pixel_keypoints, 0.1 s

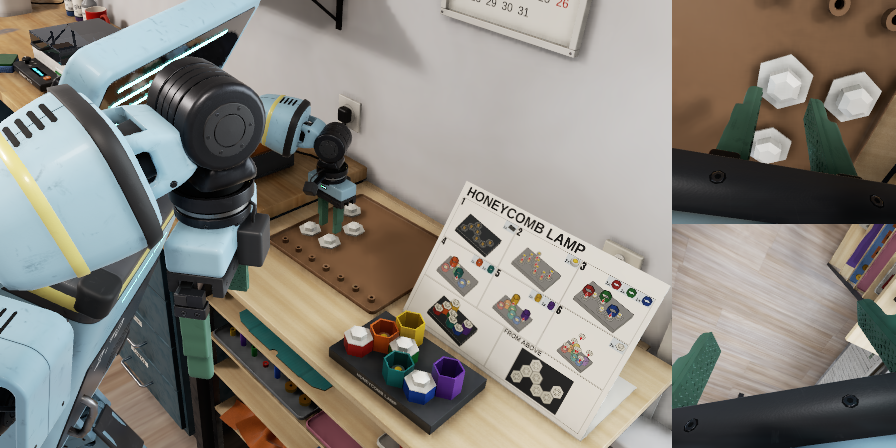R -107 88 631, -4 83 56, 15 -55 83, 110. L -13 -1 1563, -4 84 55, -68 -42 60, 35. Base. Camera 927, 4 -83 -55

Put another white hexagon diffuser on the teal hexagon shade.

R377478500 L495433501485492501502508501
